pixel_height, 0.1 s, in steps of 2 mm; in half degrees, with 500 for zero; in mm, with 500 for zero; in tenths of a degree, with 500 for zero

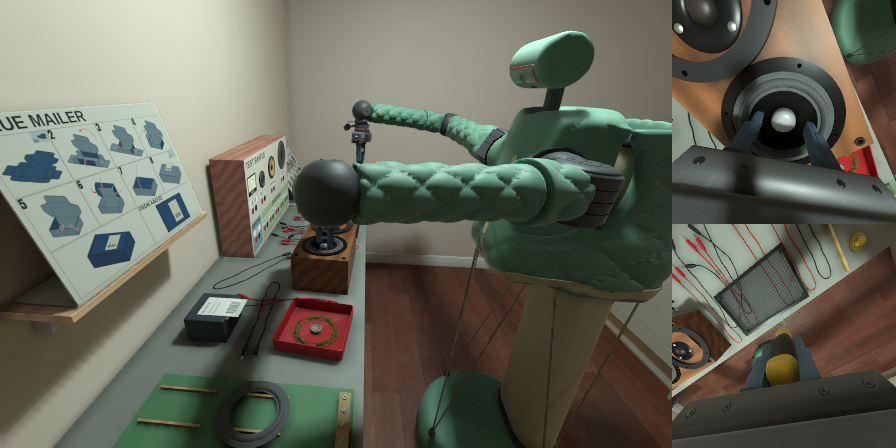R 116 305 1483, 0 100 -1, 46 1 89, 29. L -36 501 996, 0 100 0, 60 0 -80, 57. Base. Camera 1443, 0 40 92, 100 -1 0

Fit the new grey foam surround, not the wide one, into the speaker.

R359157569500500500490 L324240474500500500500 B500500500
